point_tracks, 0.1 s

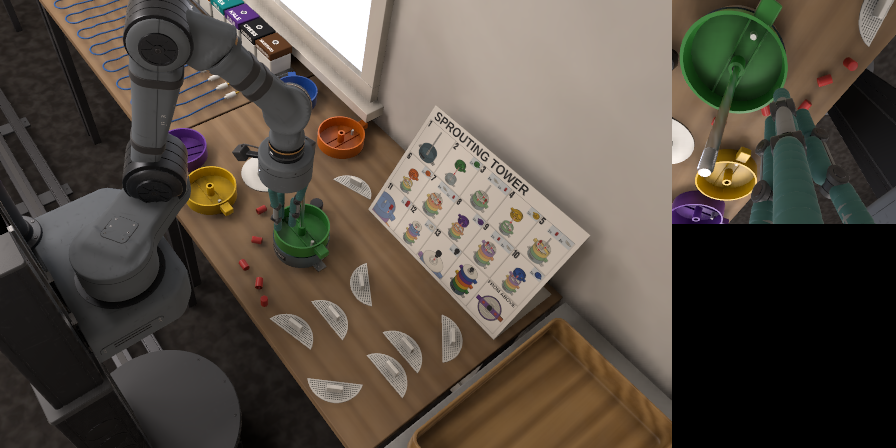R -108 -9 1178, -10 61 79, 40 75 -53, 20. Base. Camera 1092, 8 -60 -80
0: (284.1, 179.4, 1.084)
1: (279.2, 211.4, 1.189)
2: (286.1, 225.9, 1.167)
base: (0.000, 0.000, 0.000)

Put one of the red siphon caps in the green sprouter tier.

0: (277.9, 173.0, 1.103)
1: (268.8, 207.0, 1.203)
2: (281.0, 218.9, 1.187)
